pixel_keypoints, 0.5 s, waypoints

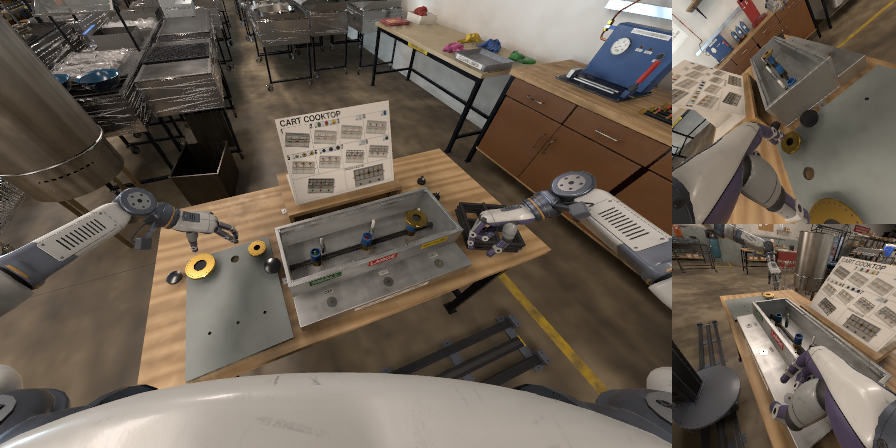R 389 66 599, -23 88 41, -89 -36 28, 17, tips 15 24 124, 15 70 125, 6 43 74, -10 40 66, -21 39 59. L -374 61 694, -1 61 79, -94 26 -21, 96, tips 15 12 123, 24 -106 124, 7 -106 125, -10 -40 66, -21 -39 60. Base. Head 0 52. Camera 1524, 0 -62 -79

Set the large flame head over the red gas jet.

R667474500649538502637532498t500500500i500499500m500500500r500500500l500500500 L338520573340552577377548550t500500501i500500500m500500500r500500500l500500500 B500500500
